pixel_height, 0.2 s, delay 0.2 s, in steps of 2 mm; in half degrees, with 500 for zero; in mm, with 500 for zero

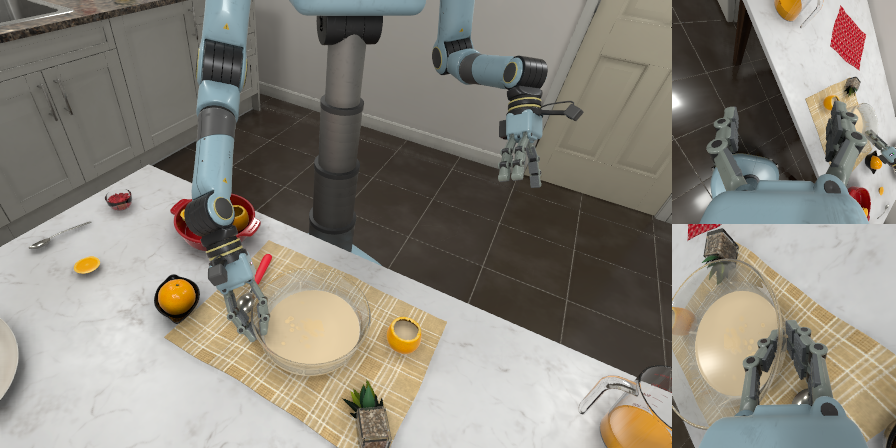R -97 640 435, 41 72 -55, -91 32 -27, 6. L 419 457 690, 2 73 -68, -75 -43 -49, 104. Camera 1454, 5 65 76, 100 -7 0

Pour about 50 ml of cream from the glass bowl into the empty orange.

R258330409500501499494 L523183498
